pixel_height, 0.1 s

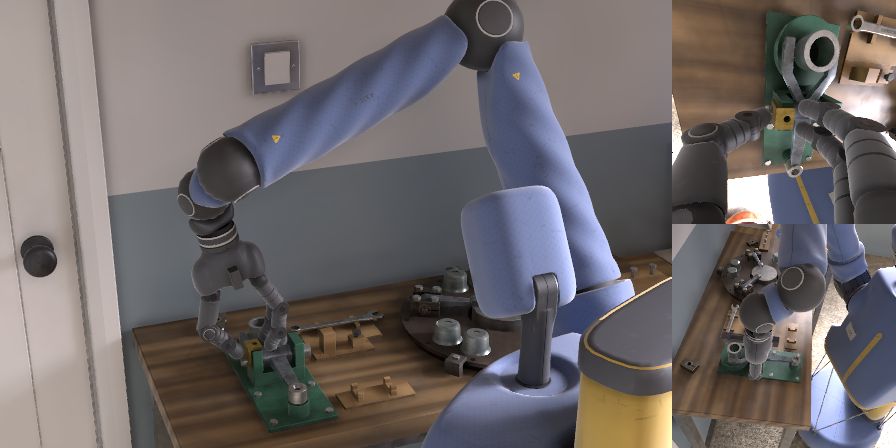R -140 796 1452, 21 97 10, 90 -23 36, 31, tips 0 -28 177, 15 26 178, -15 26 178. Camera 877, 0 38 92, 100 1 0

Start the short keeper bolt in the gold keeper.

R250335089500500500501t500501500i500500500m500500500
